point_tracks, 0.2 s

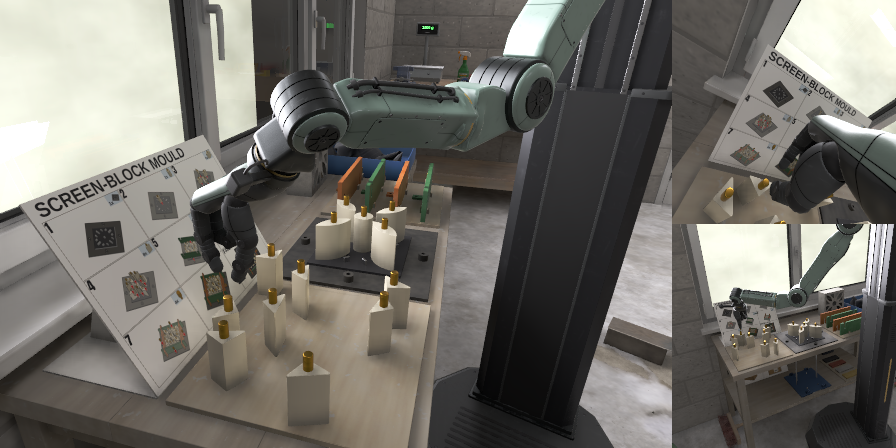R -152 59 632, -5 90 42, -82 -28 50, 10, tips 20 35 148, 21 77 150, 8 52 89, -13 49 80. Base. Camera 466, 2 -92 -40
0: (221.8, 184.5, 0.581)
1: (234.0, 268.4, 0.624)
2: (219.0, 261.4, 0.639)
3: (0.020, 0.035, 0.148)
4: (0.021, 0.077, 0.150)
5: (0.008, 0.052, 0.089)
6: (-0.013, 0.049, 0.080)
base: (0.000, 0.000, 0.000)

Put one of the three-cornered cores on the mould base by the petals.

0: (220.1, 184.8, 0.578)
1: (232.1, 269.3, 0.621)
2: (217.2, 262.3, 0.636)
4: (0.021, 0.076, 0.150)
5: (0.008, 0.052, 0.090)
